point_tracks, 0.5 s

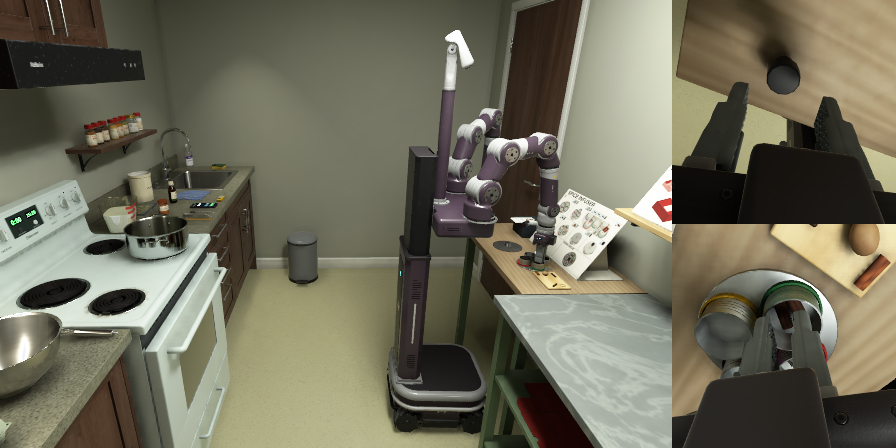R 864 147 1769, 1 93 36, -71 26 -65, 16. L 760 -46 2175, 0 94 35, 25 34 -91, 54. Base. Camera 808, 0 -94 -35
0: (543.6, 231.4, 1.726)
1: (540.5, 256.3, 1.781)
2: (537.1, 258.9, 1.757)
10: (483.8, 191.9, 2.132)
11: (484.9, 216.4, 2.141)
12: (476.9, 211.8, 2.208)
base: (0.000, 0.000, 0.000)

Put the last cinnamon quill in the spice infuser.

0: (543.8, 229.3, 1.710)
1: (541.1, 254.7, 1.763)
2: (536.7, 257.0, 1.743)
10: (483.8, 192.0, 2.132)
11: (484.9, 216.4, 2.141)
12: (476.9, 211.8, 2.208)
